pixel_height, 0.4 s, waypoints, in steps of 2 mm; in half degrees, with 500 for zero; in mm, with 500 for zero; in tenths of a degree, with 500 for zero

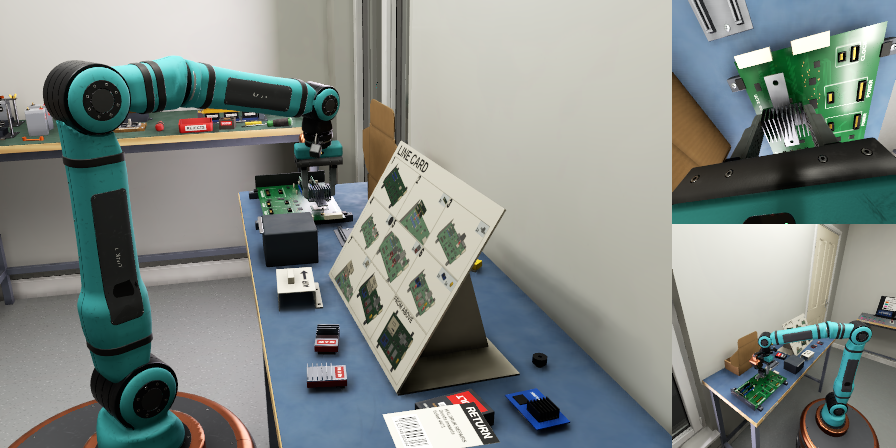R -54 495 1572, -2 100 8, -98 0 -19, 55. Base. Camera 1422, -1 35 94, 100 2 0

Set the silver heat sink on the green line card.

R318194458500500500490 B500500500
